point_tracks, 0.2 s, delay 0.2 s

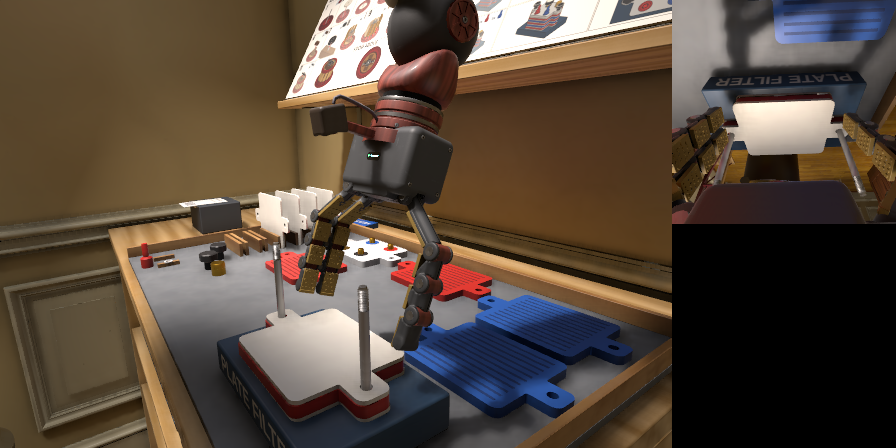R 15 89 386, -27 96 3, 53 17 -83, 132. Camera 252, -4 -97 -23
0: (384.9, 194.2, 0.382)
1: (311.6, 291.6, 0.448)
2: (404.9, 351.2, 0.323)

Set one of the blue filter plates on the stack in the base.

0: (427.7, 184.7, 0.368)
1: (364.4, 287.2, 0.448)
2: (478.5, 344.8, 0.323)
